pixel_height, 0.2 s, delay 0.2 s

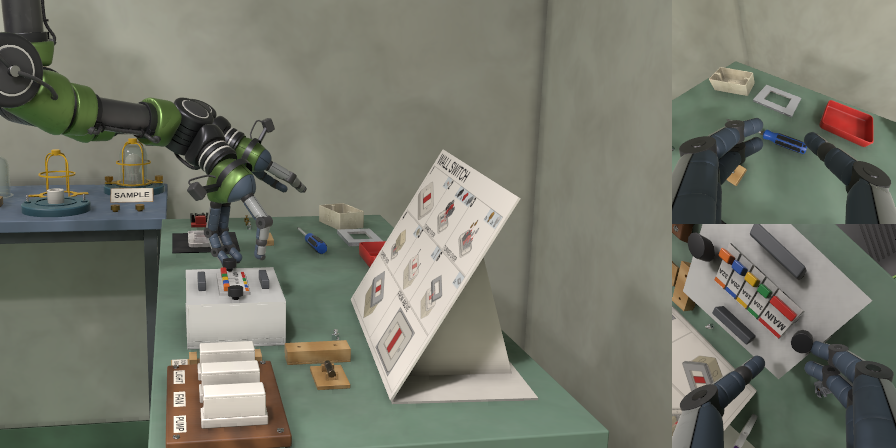R -142 368 1409, 23 96 -16, -79 28 55, 46, tips 0 -30 145, 12 37 147, -12 30 147. L -86 326 1805, 68 57 45, 55 -1 -83, 44, tips 0 31 145, 12 -31 146, -12 -30 146. Base. Camera 468, 0 22 98, 100 -2 0

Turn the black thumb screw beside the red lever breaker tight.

R221254099500500499495t500500500i500491499m500499500 L292184141500500500500i500499500m500500500 B501500500
